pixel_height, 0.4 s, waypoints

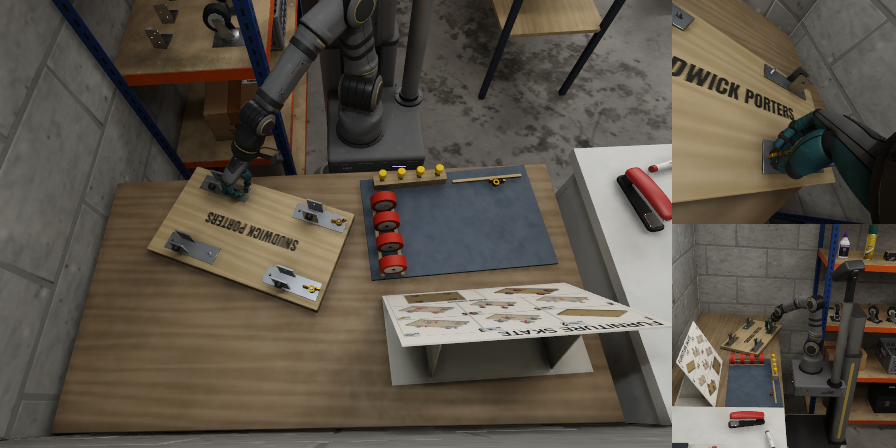R -286 842 516, 1 100 1, -82 2 -57, 9, tips 11 30 103, 19 49 103, 6 55 105. Base. Camera 890, -5 90 44, 100 5 0

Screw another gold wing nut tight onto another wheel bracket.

R239190050499579502502t503498500i500503501m499496499 B500500500
